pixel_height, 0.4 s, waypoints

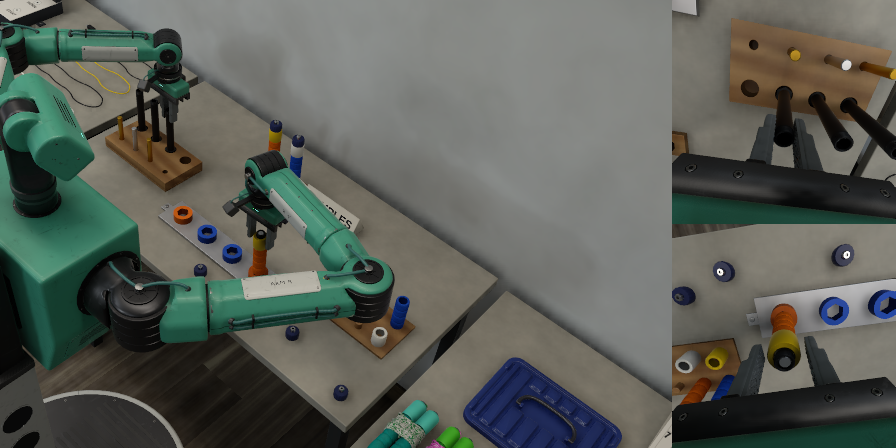R -19 1328 1255, -1 100 0, -78 -1 63, 46. L -286 1327 1671, -1 100 0, -75 0 66, 19. Base. Camera 1477, 8 71 70, 99 -12 0

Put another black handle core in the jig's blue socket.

R260233161500500500500 L171098210500499499494 B500500500
